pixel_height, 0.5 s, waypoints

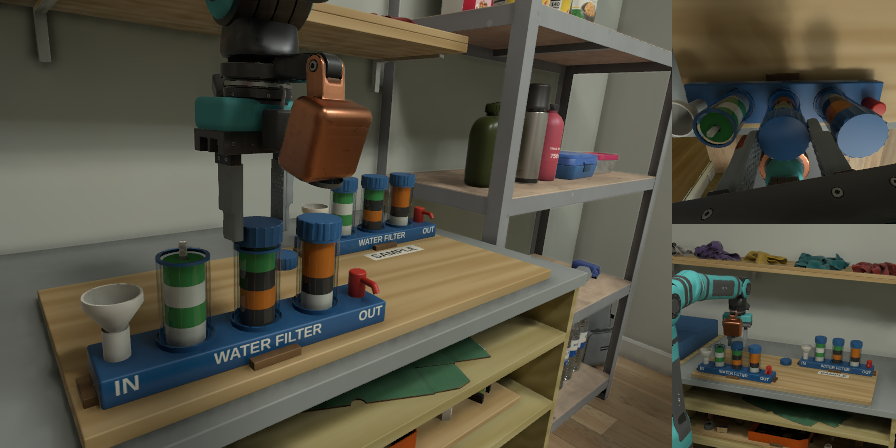R -74 114 435, 0 100 0, 66 0 75, 49. Camera 267, 1 25 97, 100 -5 0

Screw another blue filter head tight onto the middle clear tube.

R257221153500442500510
